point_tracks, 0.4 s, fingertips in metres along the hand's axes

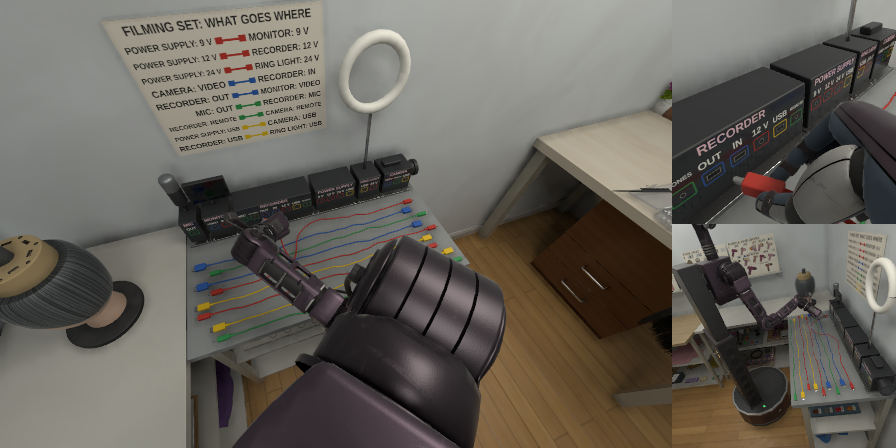R -189 0 747, -43 9 90, 73 -55 40, 2, tips 14 29 105, 13 49 105, 5 38 53, -9 36 47, -19 35 43. Base. Head -59 52. Camera 697, 0 -61 -79
0: (278.1, 218.7, 0.639)
1: (265.0, 225.2, 0.742)
2: (271.5, 220.8, 0.751)
3 thumb: (0.014, 0.029, 0.105)
4 index: (0.013, 0.049, 0.105)
5 middle: (0.005, 0.038, 0.053)
6 ring: (-0.009, 0.036, 0.047)
7 little: (-0.019, 0.035, 0.043)
base: (0.000, 0.000, 0.000)
head: (-1.038, 0.908)

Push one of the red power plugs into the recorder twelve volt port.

0: (291.6, 217.8, 0.664)
1: (284.6, 220.0, 0.777)
2: (291.1, 217.6, 0.782)
3 thumb: (0.015, 0.041, 0.101)
4 index: (0.015, 0.038, 0.101)
7 little: (-0.018, 0.035, 0.043)
